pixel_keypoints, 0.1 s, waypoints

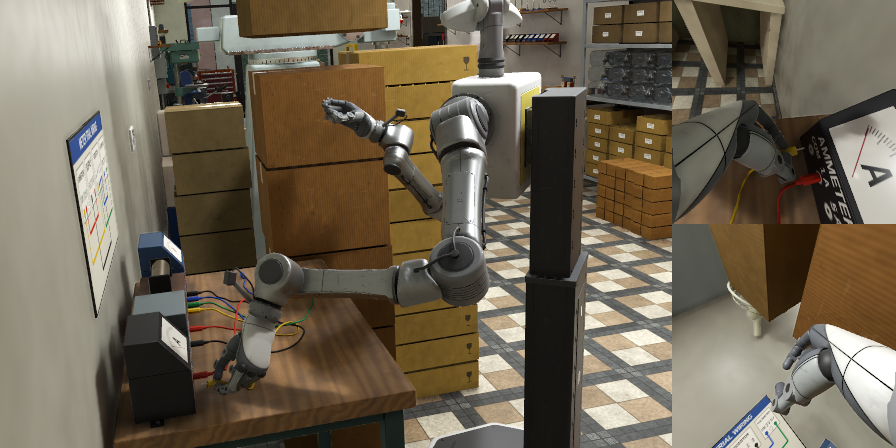R -23 -314 1877, -76 0 -65, -52 -60 60, 12, tips 16 31 122, 18 71 124, 7 47 80, -11 43 71. L -223 300 1283, -64 68 34, -28 -62 73, 0, tips 18 -39 123, 19 -61 124, 7 -49 67, -11 -47 60. Base. Camera 656, -6 -96 -27

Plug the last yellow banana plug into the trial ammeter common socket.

R522335500495334499487323501t500500500i500500500m500500500r500500501 L420677501381728502382743499t501495498i500504498m500500501r500500500 B500500500
